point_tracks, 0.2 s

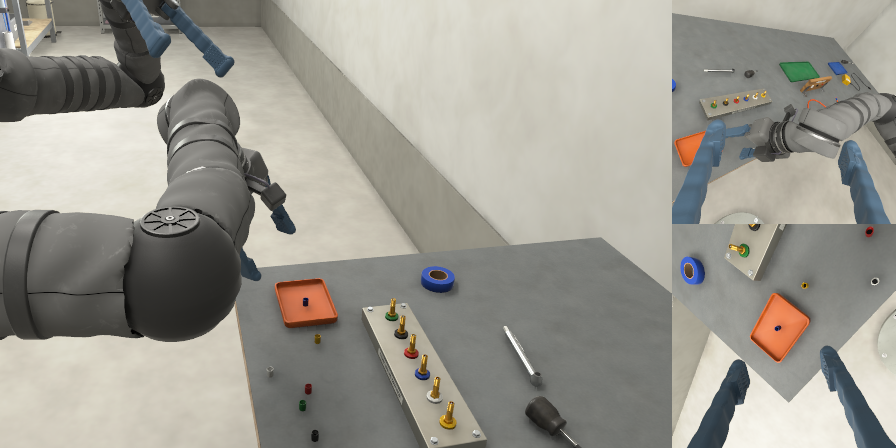R -105 35 918, 26 65 71, -50 72 -48, 80. L -194 -229 819, 61 76 -24, -41 5 -91, 124. Camera 1469, 5 -88 -47
0: (237.0, 191.8, 0.833)
1: (284.1, 222.7, 0.942)
2: (247.4, 271.0, 0.894)
10: (145.3, -4.9, 0.848)
11: (156.2, 42.2, 0.754)
12: (223.2, 64.4, 0.885)

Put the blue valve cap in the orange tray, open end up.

done
